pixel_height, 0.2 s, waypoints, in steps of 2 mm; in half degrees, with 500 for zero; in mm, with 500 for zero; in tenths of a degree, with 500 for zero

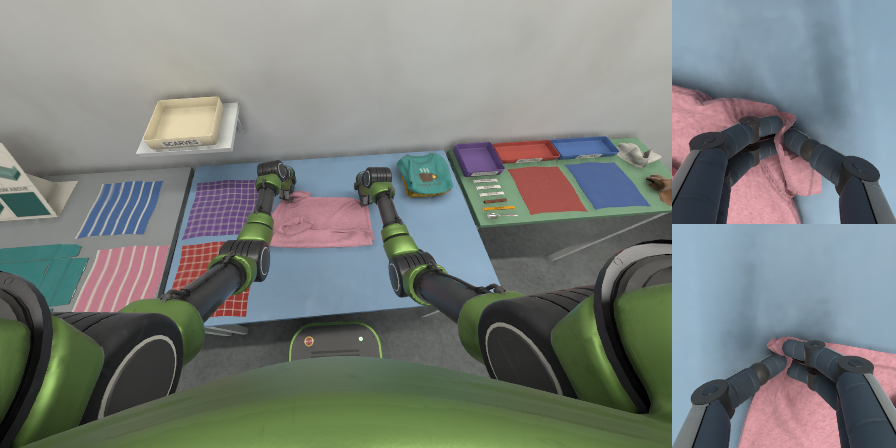R 115 843 569, 1 100 -2, 36 -2 -93, 0, tips 0 -6 142, 12 7 144, -12 9 144. L -198 843 596, -1 100 -2, 30 2 95, 0, tips 0 8 141, 12 -10 143, -12 -9 144. Base. Camera 1619, 0 88 48, 100 0 0

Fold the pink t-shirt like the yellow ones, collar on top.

R362201387500500500500t500509496i500495498m500492498 L289195387500500500499t500492497i500506499m500507497 B500500500
